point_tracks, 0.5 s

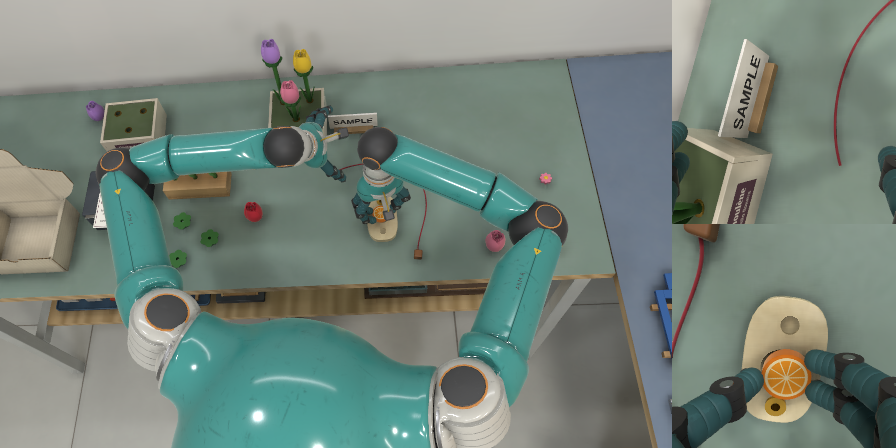R 94 -27 1261, 9 44 89, -97 26 -3, 27, tips 0 -22 145, 12 22 147, -12 22 147. L -8 -169 1292, 36 -14 92, 26 96 5, 126, tips 0 74 146, 12 -72 147, -12 -73 147. Base. Camera 1908, -9 -45 -89
0: (378.9, 180.8, 1.154)
1: (391.3, 207.2, 1.261)
2: (369.4, 213.1, 1.260)
3: (0.000, -0.022, 0.145)
4: (0.012, 0.022, 0.147)
5: (-0.012, 0.022, 0.147)
10: (308.7, 144.5, 1.181)
11: (340.0, 176.6, 1.296)
12: (322.2, 109.7, 1.289)
13: (0.000, 0.074, 0.146)
14: (0.012, -0.072, 0.147)
15: (-0.012, -0.073, 0.147)
base: (0.000, 0.000, 0.000)

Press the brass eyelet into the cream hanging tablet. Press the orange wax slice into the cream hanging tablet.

0: (379.5, 180.1, 1.160)
1: (388.5, 207.3, 1.268)
2: (373.4, 211.4, 1.267)
3: (0.000, -0.017, 0.144)
4: (0.012, 0.018, 0.146)
5: (-0.012, 0.018, 0.146)
10: (308.7, 144.6, 1.181)
11: (339.7, 175.7, 1.296)
12: (322.4, 110.7, 1.289)
13: (0.000, 0.070, 0.146)
14: (0.012, -0.069, 0.147)
15: (-0.012, -0.069, 0.148)
